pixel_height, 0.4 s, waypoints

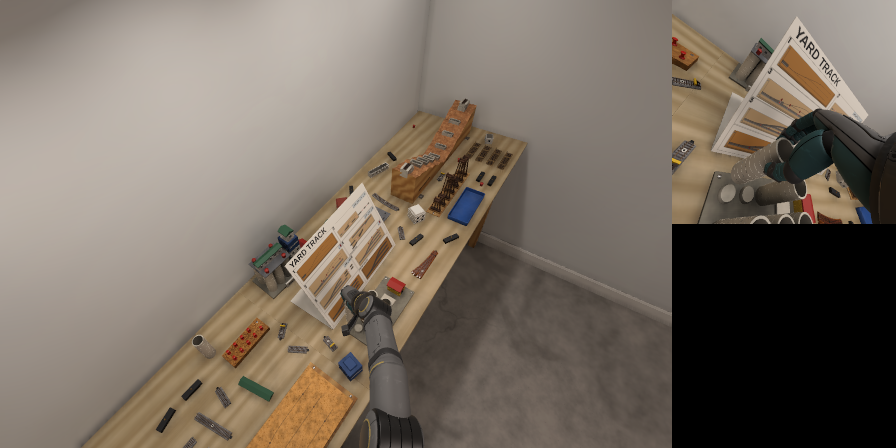R -32 933 476, -4 99 10, -44 -11 89, 29, tips 13 18 104, 17 59 106, 3 60 105. Base. Camera 1091, -6 76 65, 100 8 0

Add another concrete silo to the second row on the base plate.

R362303129500505499485t501511498i500493499m500497499 B500500500
